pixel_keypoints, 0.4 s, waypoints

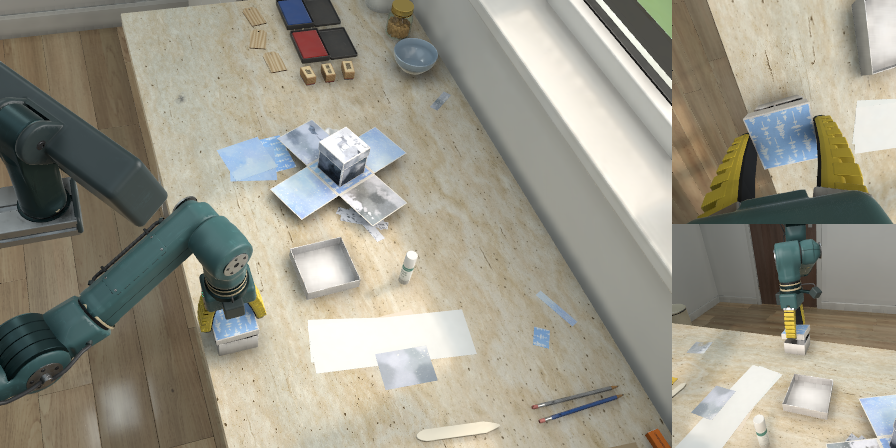R -177 159 1261, -6 53 85, 95 -24 21, 71. Camera 1168, 11 -61 -78

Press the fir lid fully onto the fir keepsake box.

R391593509372650509421631508
